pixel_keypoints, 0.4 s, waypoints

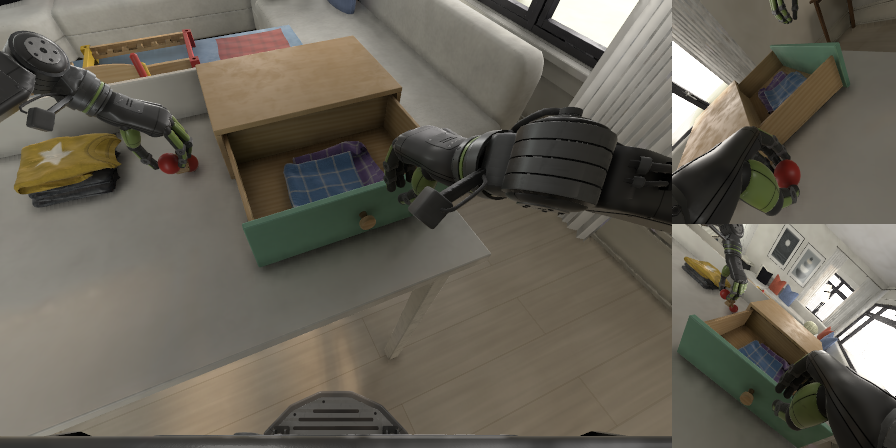R 93 -50 459, -11 40 91, -46 -83 31, 8, tips 15 35 124, 21 58 125, 4 59 125, -13 59 122, -28 61 109. L -329 -122 616, 0 59 81, -98 17 -13, 33, tips 15 -23 124, 21 -70 126, 3 -71 125, -13 -64 122, -27 -67 109. Base. Head 0 54. Camera 1377, 0 -59 -81

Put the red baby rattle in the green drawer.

R594367500567457502558438498t500501501i500500500m500500500r500500500 L286287417311383432332378430t501483496i499512497m501506498r500500500l500499500 B500500500
